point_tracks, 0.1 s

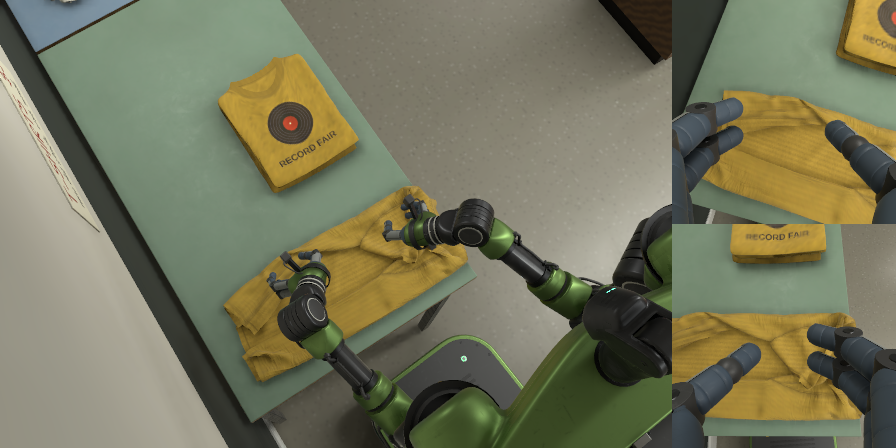R 142 -13 1648, -34 -22 91, 81 -56 17, 34, tips 0 -26 145, 12 25 146, -12 25 146. L -103 99 1617, -40 -16 90, 72 -66 21, 61, tips 0 40 146, 12 -38 147, -12 -38 147. Base. Camera 2715, -1 -29 -96
0: (421.5, 229.6, 1.538)
1: (388.2, 224.0, 1.643)
2: (407.1, 210.7, 1.652)
3: (0.000, -0.026, 0.145)
4: (0.012, 0.025, 0.146)
5: (-0.012, 0.025, 0.146)
10: (308.8, 279.8, 1.508)
11: (302.3, 255.3, 1.625)
12: (275.4, 279.7, 1.608)
13: (0.000, 0.040, 0.146)
14: (0.012, -0.038, 0.147)
15: (-0.012, -0.038, 0.147)
base: (0.000, 0.000, 0.000)

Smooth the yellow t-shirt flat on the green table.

0: (431.7, 230.8, 1.545)
1: (398.6, 225.8, 1.651)
2: (417.4, 212.7, 1.660)
10: (326.8, 261.6, 1.526)
11: (318.6, 242.4, 1.643)
12: (297.5, 260.0, 1.630)
13: (0.000, 0.031, 0.146)
14: (0.012, -0.031, 0.147)
15: (-0.012, -0.031, 0.147)
